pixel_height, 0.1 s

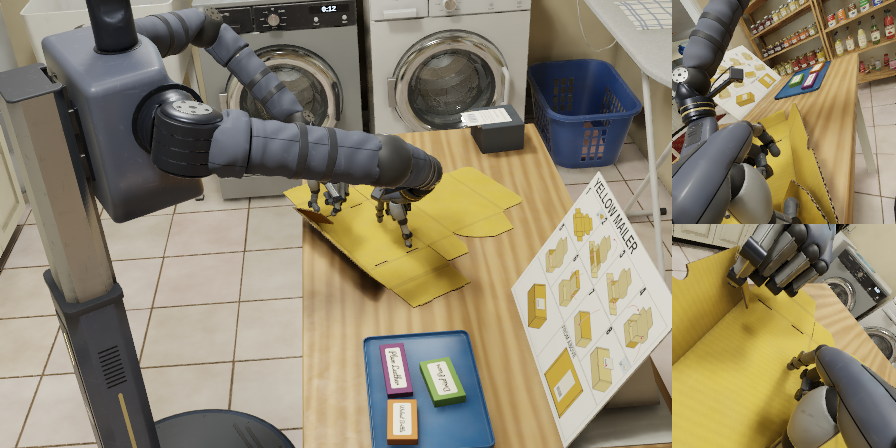R 57 1071 1606, 0 100 1, -48 -1 88, 73, tips 15 -14 121, 16 104 124, 6 43 74, -10 40 66, -21 39 60. L -91 1022 1607, 0 92 -39, -59 31 75, 33, tips 15 -14 110, 15 -80 111, 6 -43 74, -10 -40 66, -21 -39 60. Base. Camera 1084, -4 55 84, 100 7 0

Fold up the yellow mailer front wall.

R393235000499499500485t497507501i502487503m500500500r500500501l500500500 L328205069500499500501t500501500i500500499m500501500r500500500l500500500 B500500500
